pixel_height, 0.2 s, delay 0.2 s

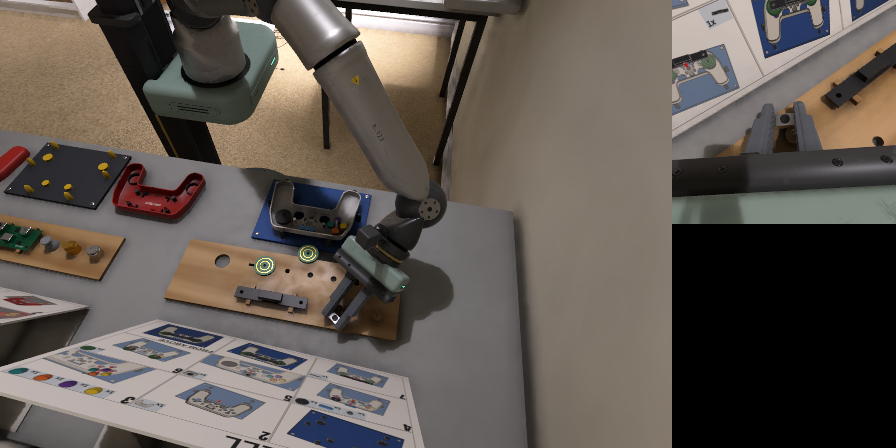R -2 586 213, -58 57 -58, -71 0 71, 19. Base. Camera 615, 0 83 55, 100 0 0

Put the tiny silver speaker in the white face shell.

R335311043500500500496 B500500500
